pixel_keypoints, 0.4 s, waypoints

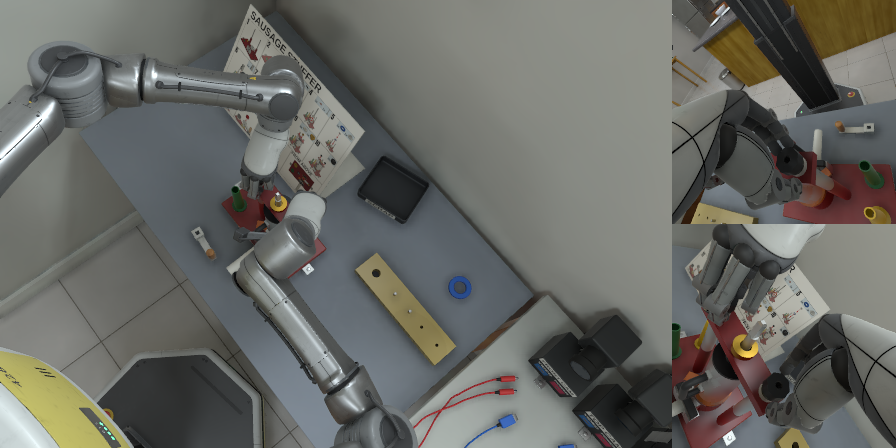R -72 1 1130, -7 31 95, 33 -89 32, 22, tips 14 25 134, 16 78 135, 7 47 80, -11 43 71. L -157 -99 1157, -5 31 95, 34 -89 31, 36, tips 14 -25 134, 25 -77 135, 7 -77 136, -11 -44 71. Base. Camera 1340, 7 -31 -95

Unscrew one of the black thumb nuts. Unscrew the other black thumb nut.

R462468498456507501468490497t501506499i500494500m500500500r500500500 L419391500431418497416437502t501492500i500502500m500509500r500500500 B500500500
